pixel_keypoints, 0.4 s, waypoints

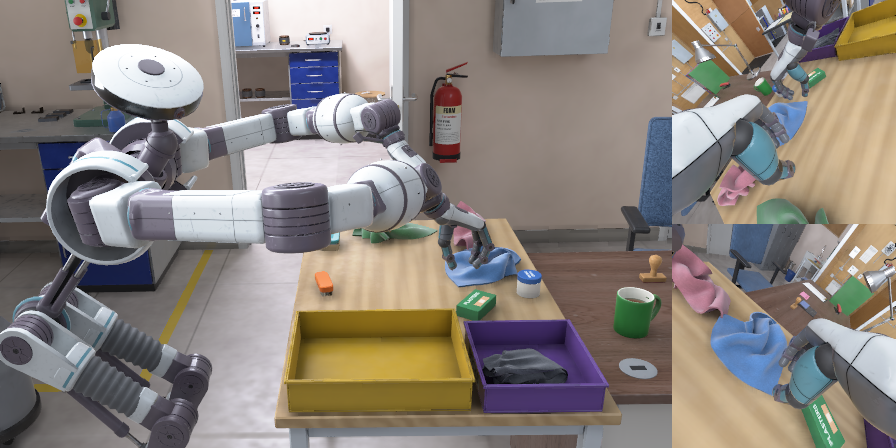R 314 90 1617, 9 92 38, 97 -16 17, 35, tips 22 31 153, 30 85 155, 6 86 154. L 201 -53 1778, 3 93 37, -75 -22 62, 35, tips 21 -30 153, 30 -85 155, 6 -86 155. Base. Camera 757, -3 -93 -37

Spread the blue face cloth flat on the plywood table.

R624506512616574512634569511t500499500i500500500m500500500 L578404507571463507586470506t500500500i500500500m500500500 B500500500
